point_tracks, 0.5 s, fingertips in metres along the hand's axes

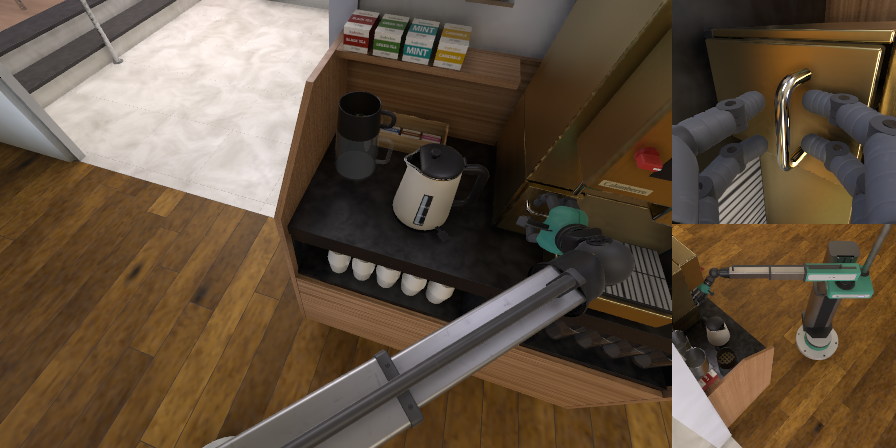R 474 -22 688, 26 -32 91, 19 -91 -37, 25, tips 18 -21 147, 18 21 146, -18 21 146, -18 -21 146. Camera 703, 1 -56 -83
0: (564.9, 231.7, 0.579)
1: (537.5, 222.4, 0.697)
2: (546.3, 204.2, 0.680)
3 thumb: (0.018, -0.021, 0.147)
4 index: (0.018, 0.021, 0.146)
5 middle: (-0.018, 0.021, 0.146)
6 ring: (-0.018, -0.021, 0.146)

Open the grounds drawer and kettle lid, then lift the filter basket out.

0: (564.8, 231.7, 0.579)
1: (539.3, 218.7, 0.693)
2: (544.5, 208.0, 0.683)
3 thumb: (0.018, -0.010, 0.146)
4 index: (0.018, 0.011, 0.146)
5 middle: (-0.018, 0.011, 0.146)
6 ring: (-0.018, -0.011, 0.146)
